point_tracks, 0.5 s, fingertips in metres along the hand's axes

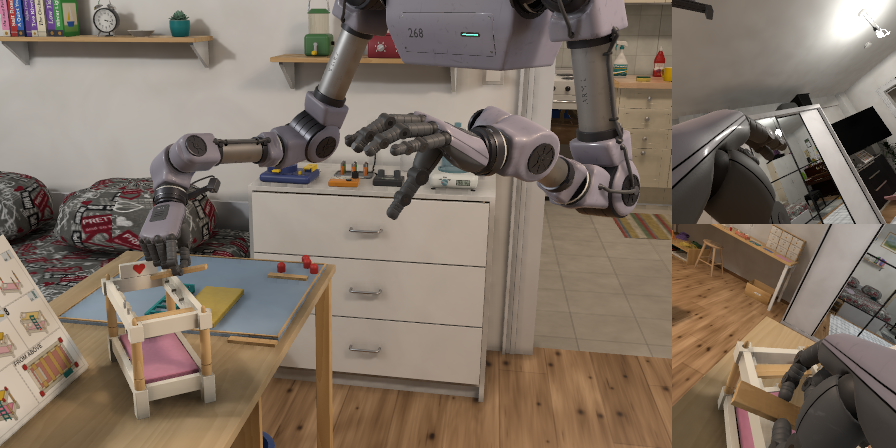R -289 95 1377, 18 97 16, -19 19 -96, 7, tips 16 31 108, 22 61 109, 5 44 64, -12 42 57, -28 39 52. L 51 -58 905, -77 61 -16, 41 68 61, 96, tips 15 12 123, 26 -105 124, 5 -106 125, -16 -106 122, -40 -102 103. Base. Camera 679, 0 -96 -28
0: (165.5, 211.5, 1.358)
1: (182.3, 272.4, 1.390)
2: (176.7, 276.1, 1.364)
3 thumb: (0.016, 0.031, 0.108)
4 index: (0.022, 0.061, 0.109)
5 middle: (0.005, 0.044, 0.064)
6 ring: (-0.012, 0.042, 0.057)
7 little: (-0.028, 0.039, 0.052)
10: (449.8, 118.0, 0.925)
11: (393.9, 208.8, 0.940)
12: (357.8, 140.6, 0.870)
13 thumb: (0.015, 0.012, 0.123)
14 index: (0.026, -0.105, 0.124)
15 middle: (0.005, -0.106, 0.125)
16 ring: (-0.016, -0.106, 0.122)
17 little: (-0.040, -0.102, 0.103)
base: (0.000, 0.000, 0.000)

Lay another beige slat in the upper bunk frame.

0: (161.9, 216.3, 1.347)
1: (170.6, 280.3, 1.367)
2: (168.1, 282.1, 1.347)
3 thumb: (0.017, 0.035, 0.106)
4 index: (0.022, 0.057, 0.107)
7 little: (-0.027, 0.039, 0.052)
10: (450.0, 118.0, 0.924)
11: (394.1, 208.8, 0.940)
12: (358.0, 140.6, 0.870)
